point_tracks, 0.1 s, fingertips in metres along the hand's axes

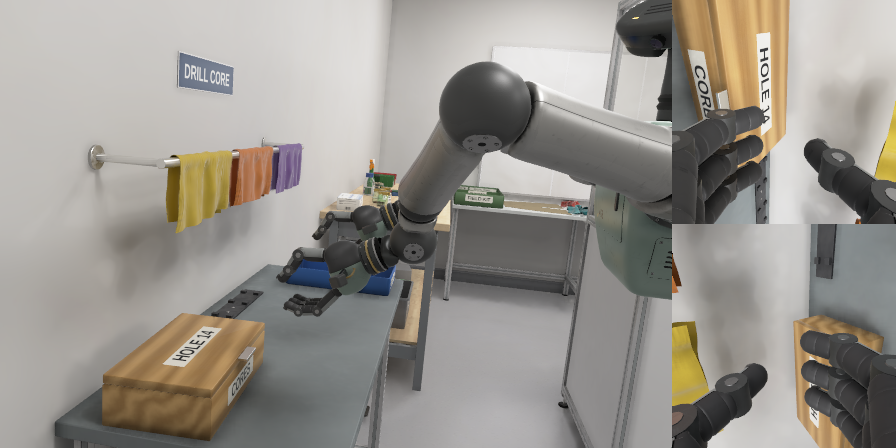R -29 44 1307, -92 37 17, 39 91 12, 24, tips 0 -21 143, 23 21 146, 0 20 146, -23 22 145. L -78 113 1036, -88 37 31, -40 -92 -4, 29, tips 0 24 145, 23 -23 146, 0 -23 147, -23 -23 146. Base. Camera 534, 7 -98 -17
0: (372.0, 223.1, 1.287)
1: (318.0, 233.8, 1.304)
2: (325.7, 251.8, 1.309)
3 thumb: (0.000, -0.021, 0.143)
4 index: (0.023, 0.021, 0.146)
5 middle: (0.000, 0.020, 0.146)
6 ring: (-0.023, 0.022, 0.145)
10: (351.1, 263.8, 0.999)
11: (285.0, 274.7, 1.035)
12: (296.2, 300.2, 1.037)
13 thumb: (0.000, 0.024, 0.145)
14 index: (0.023, -0.023, 0.146)
15 middle: (0.000, -0.023, 0.147)
16 ring: (-0.023, -0.023, 0.146)
base: (0.000, 0.000, 0.000)

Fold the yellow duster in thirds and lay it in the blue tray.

0: (359.7, 229.5, 1.281)
1: (304.4, 235.0, 1.294)
2: (310.7, 254.3, 1.300)
3 thumb: (0.000, -0.024, 0.145)
4 index: (0.023, 0.023, 0.147)
5 middle: (0.000, 0.023, 0.147)
6 ring: (-0.023, 0.023, 0.146)
10: (335.5, 263.7, 1.005)
11: (269.9, 266.6, 1.043)
12: (278.3, 293.1, 1.045)
13 thumb: (0.000, 0.025, 0.145)
14 index: (0.023, -0.024, 0.146)
16 ring: (-0.023, -0.024, 0.146)
